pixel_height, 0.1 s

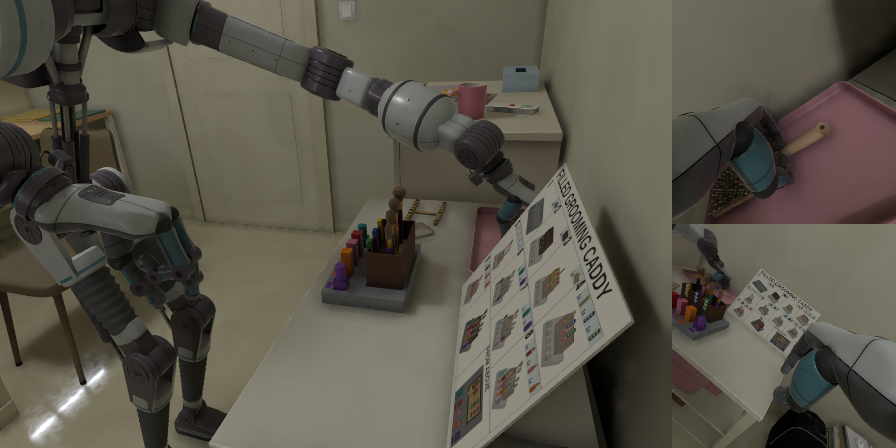R -233 315 489, 22 97 -2, 97 -22 -10, 13, tips 21 34 153, 23 82 155, 9 55 93. L 391 521 907, 1 100 1, -95 0 32, 3, tips 25 -41 132, 27 -72 135, 9 -56 78. Base. Camera 528, -3 44 90, 100 7 0

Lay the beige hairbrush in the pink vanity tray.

R172289213500500500501t500500500i499499500m500499500 L525243008500500500499t500501500i499500500m500501501 B500500500
